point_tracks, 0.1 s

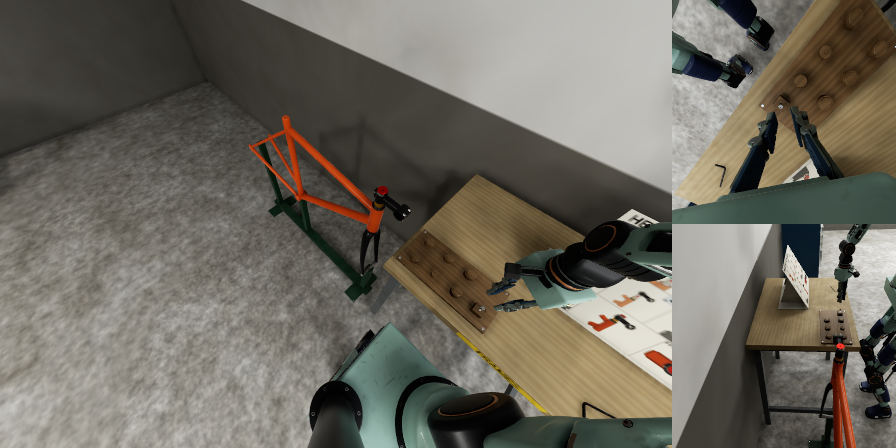R 405 183 553, -1 52 85, -14 -84 52, 26. Base. Camera 684, 0 -53 -85
0: (537.2, 282.9, 0.451)
1: (504.0, 307.0, 0.541)
2: (494.4, 288.1, 0.565)
base: (0.000, 0.000, 0.000)

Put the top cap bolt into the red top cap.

0: (532.7, 288.8, 0.465)
1: (502.5, 311.6, 0.555)
2: (491.8, 293.2, 0.579)
